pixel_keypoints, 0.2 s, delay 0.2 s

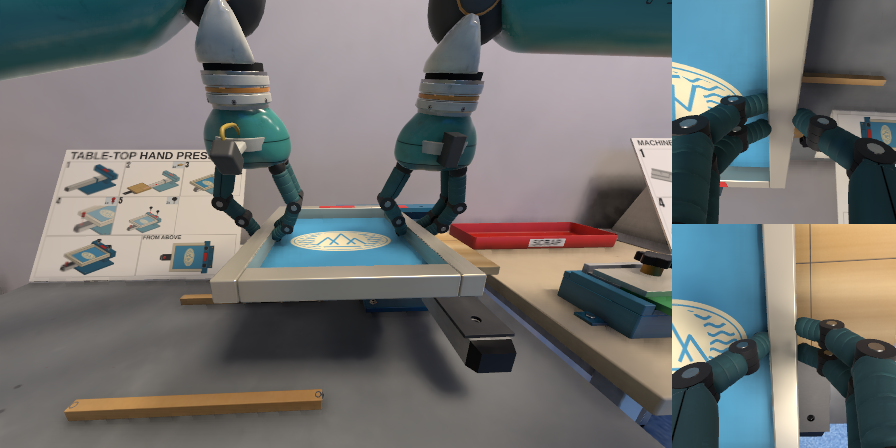R 112 2 321, -2 83 55, 100 0 5, 16, tips 0 -17 145, 12 15 146, -12 15 146. L -98 3 308, -2 83 55, -100 0 -4, 16, tips 0 15 144, 12 -18 146, -12 -17 146. Base. Camera 1070, 0 -96 -29

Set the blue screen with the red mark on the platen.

R652377592614496576627496574t500530483i500477489m500477489 L484370598479496581492496578t500472485i500523490m500523490 B500500500
